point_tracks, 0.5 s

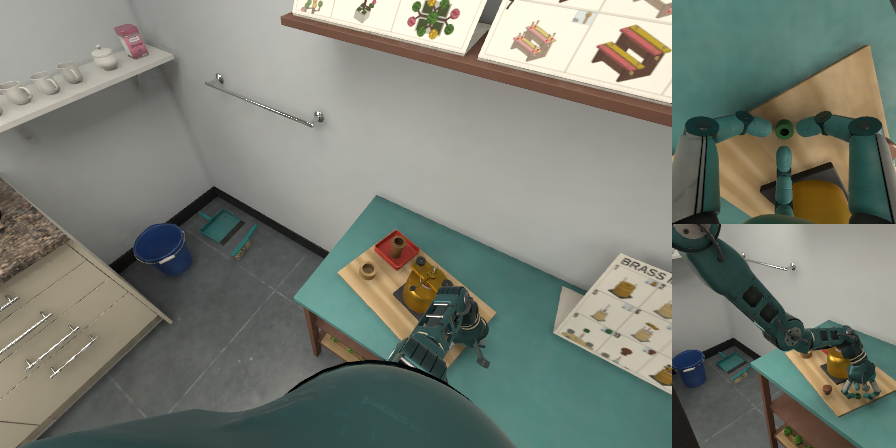R 350 347 868, 0 62 78, -94 -28 22, 32, tips 0 -24 136, 21 12 137, -21 12 136. Base. Camera 918, 0 -62 -78
0: (466.3, 325.4, 0.774)
1: (461.0, 342.3, 0.863)
2: (443.3, 336.1, 0.874)
3: (0.000, -0.024, 0.136)
4: (0.021, 0.012, 0.137)
5: (-0.021, 0.012, 0.136)
base: (0.000, 0.000, 0.000)

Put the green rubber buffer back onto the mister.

0: (464.8, 326.6, 0.783)
1: (457.7, 342.5, 0.873)
2: (444.2, 337.8, 0.881)
3: (0.000, -0.019, 0.136)
4: (0.016, 0.009, 0.136)
5: (-0.015, 0.009, 0.136)
